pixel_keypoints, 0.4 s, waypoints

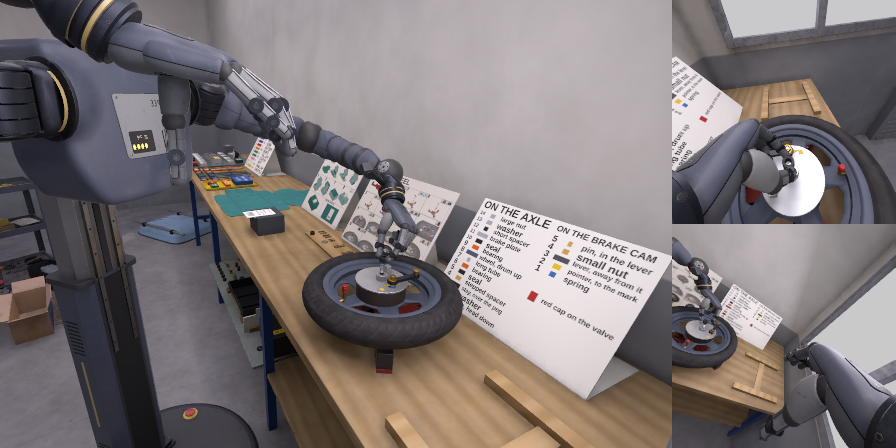R -109 -70 380, 23 89 39, 93 -32 18, 96, tips 15 -11 124, 21 103 125, 4 105 126, -13 105 122, -28 103 103. L 113 72 839, -40 92 -1, -63 -27 73, 6, tips 16 -32 124, 15 -62 125, 7 -45 65, -10 -42 57, -22 -41 52. Base. Camera 523, 2 -94 -34

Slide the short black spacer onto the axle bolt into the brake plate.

R352214500t500500500i500502500m501500500r500501500l500500500 L567479501543548498550552504t500493498i501507499m500500500r500500500l500500500 B500500500
